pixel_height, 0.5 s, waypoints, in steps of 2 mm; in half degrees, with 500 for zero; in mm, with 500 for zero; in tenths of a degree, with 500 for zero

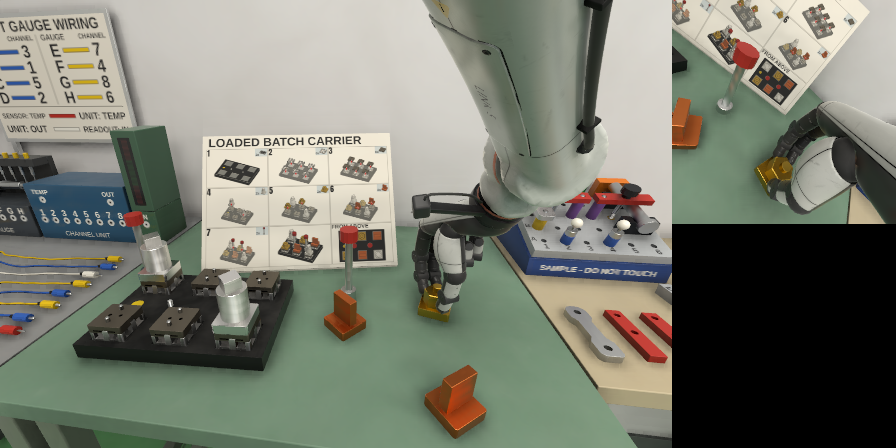R 168 321 446, 0 100 0, -10 0 99, 31, tips 21 40 176, 34 92 178, 9 93 177, -14 60 80, -31 59 73. Base. Camera 1180, 0 40 92, 100 1 0

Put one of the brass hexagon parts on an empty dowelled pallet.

R422242480499513499486t502525493i498488497m499490496r500502499l501500500 B500500500
